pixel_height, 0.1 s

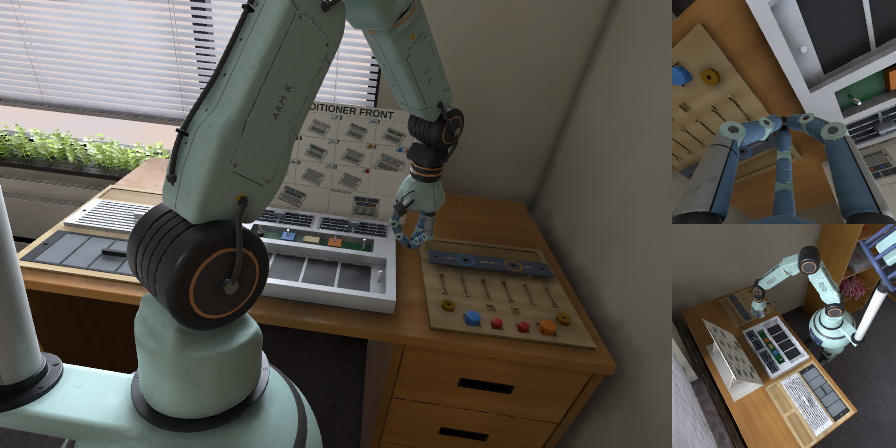R 197 465 677, 1 100 0, -40 1 92, 10, tips 0 -12 146, 11 7 146, -12 7 146. Base. Camera 562, 4 54 84, 100 -7 0

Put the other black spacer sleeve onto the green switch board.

R385230097500501501490t500505497i494496496m506496497 B500500500
